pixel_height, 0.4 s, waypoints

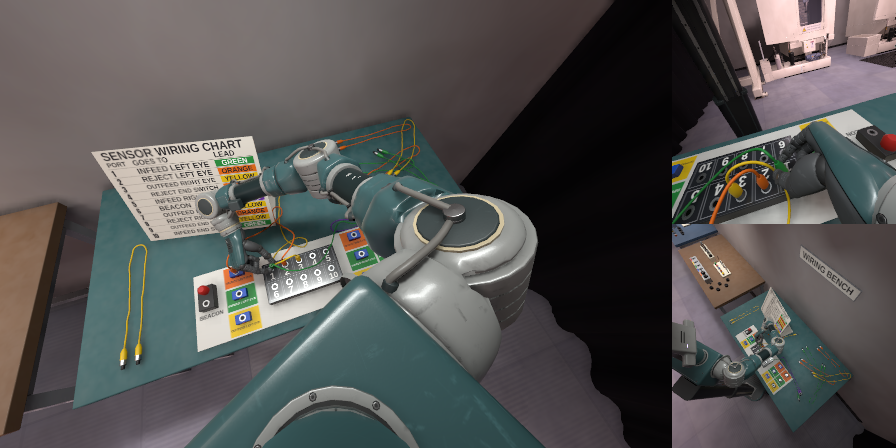R -192 640 179, 71 69 -14, -20 0 -98, 2, tips 15 35 124, 16 60 125, 7 45 63, -10 43 56, -22 42 51. Base. Head -44 64. Camera 720, 0 90 44, 100 0 0

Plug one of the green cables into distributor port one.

R269264078501499500498t502512497i502488496m500499501r500500500l500500500 B500500501 E500500
